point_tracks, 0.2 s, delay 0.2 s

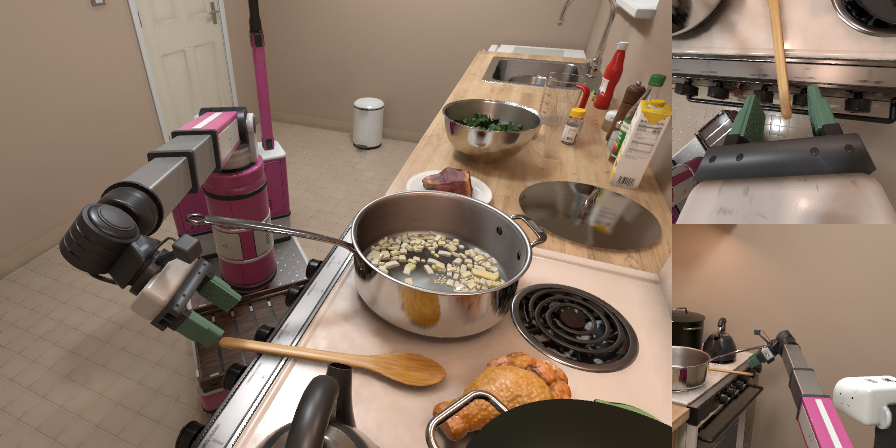R -163 130 565, 75 61 27, -17 56 -81, 54. Camera 491, 0 -83 -56
0: (143.0, 266.3, 0.533)
1: (228.3, 297.1, 0.595)
2: (206.8, 336.9, 0.535)

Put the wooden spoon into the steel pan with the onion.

0: (148.8, 267.1, 0.543)
1: (232.4, 298.2, 0.602)
2: (210.8, 337.0, 0.542)
